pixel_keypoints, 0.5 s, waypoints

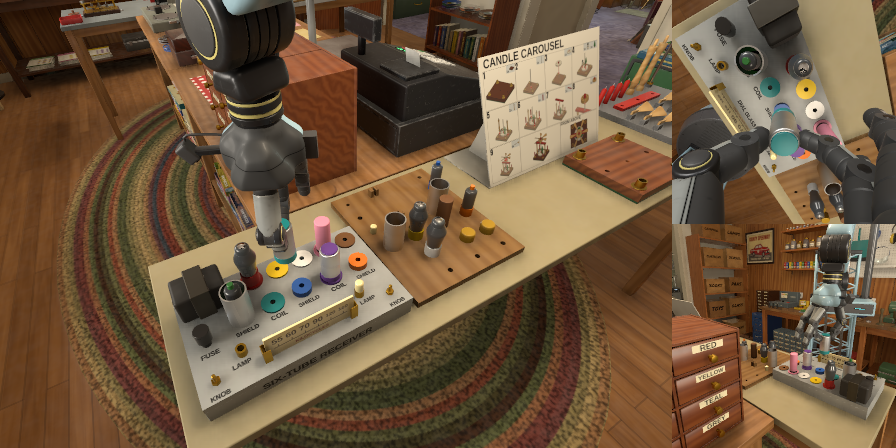R -82 4 532, 4 72 70, -2 -70 72, 27, tips 0 -26 174, 30 94 176, 0 24 177, -30 95 176. Camera 560, -3 -73 -68

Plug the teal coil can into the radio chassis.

R413480558425578561430553538t500535483i500500500m500448469r500501500
